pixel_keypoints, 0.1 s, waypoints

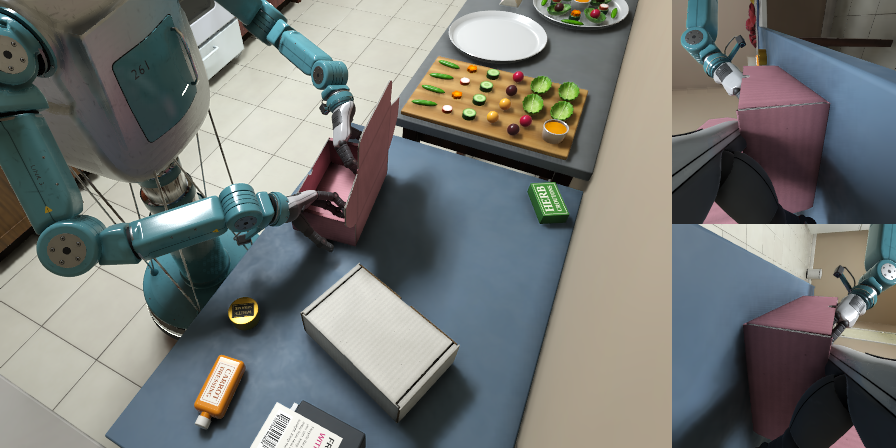R -2 11 959, 75 57 33, 30 -74 61, 76, tips 15 1 124, 21 92 125, 4 92 125. L 76 -150 1083, 71 65 28, 37 -68 64, 67, tips 15 -6 124, 22 -88 125, 4 -88 125. Base. Camera 790, -5 -62 -78

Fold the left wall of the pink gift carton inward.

R455446478490525492504478487t500500500i500500500m500500500 L497340480536382489525413493t500500500i500500500m500499500 B500500500
